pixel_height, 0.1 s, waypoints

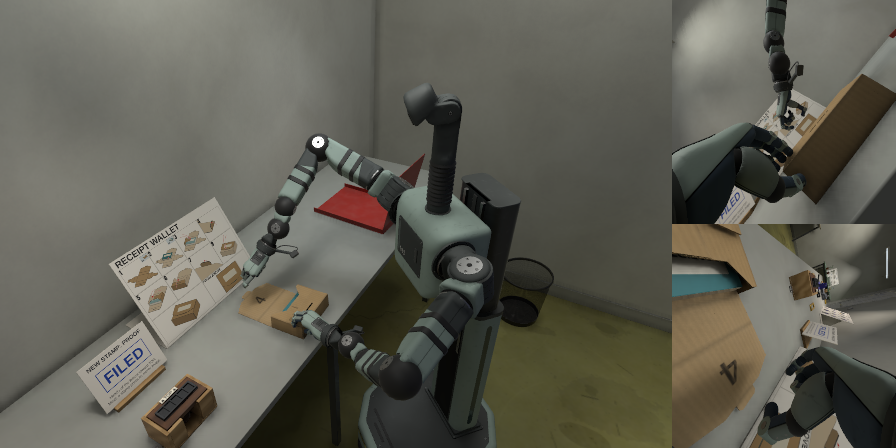R -302 983 1146, -36 91 18, -46 0 -89, 27, tips 13 12 92, 13 67 92, 5 36 63, -8 34 56. L -127 1013 976, -54 71 44, 55 70 -45, 27, tips 13 -20 104, 18 -58 106, 3 -60 105, -10 -54 102. Base. Camera 1061, -2 56 83, 100 3 0

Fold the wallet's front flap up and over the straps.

R247284058492500486509t499494503i499506504m500500500r500500500 L302325046500500500498t500499500i500500499m500501500r500499500 B499500500
